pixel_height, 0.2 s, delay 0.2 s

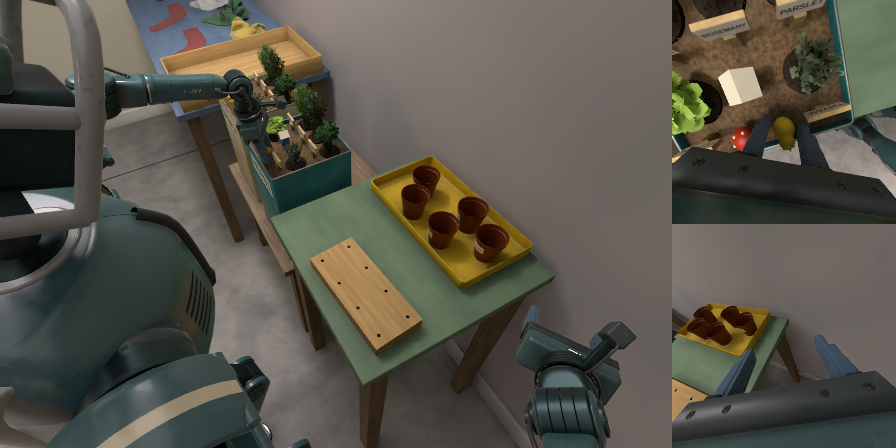R 326 567 267, 46 50 74, 84 2 -54, 82. L -224 666 854, 17 99 -1, -4 -1 -100, 37. Base. Camera 770, -4 75 66, 100 5 0

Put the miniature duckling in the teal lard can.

R563327204 L266152107500500500500 B500500500
